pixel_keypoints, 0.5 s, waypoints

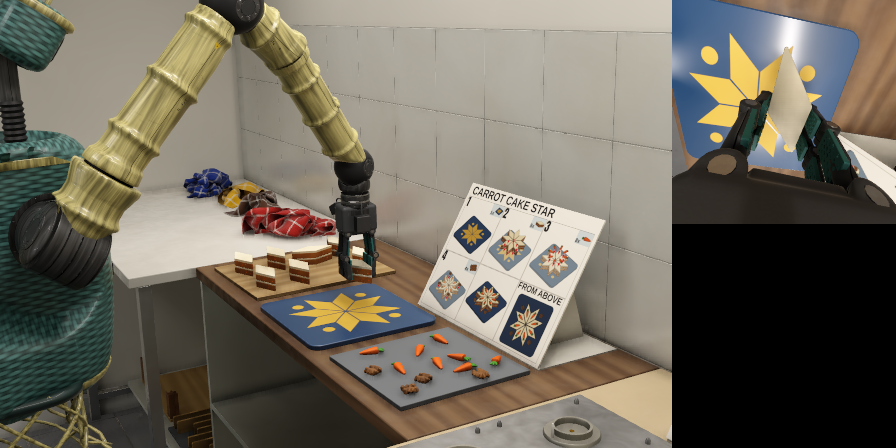R 48 98 1955, 4 97 25, 94 -12 31, 42. Base. Camera 677, -4 -97 -25

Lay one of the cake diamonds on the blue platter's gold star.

R533504449523589448545583450 B500500500
